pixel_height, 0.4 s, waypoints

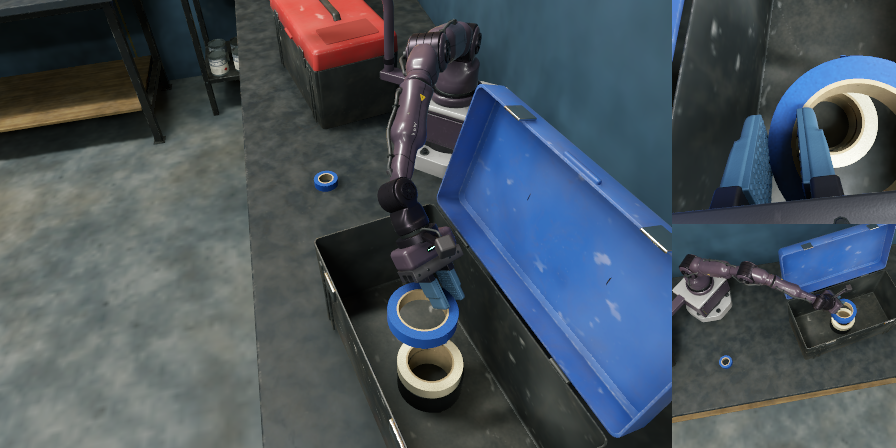R 124 689 512, 39 71 -58, -83 0 -55, 21. Camera 889, -6 70 71, 100 8 0

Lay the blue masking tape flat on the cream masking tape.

R448323140500495500479
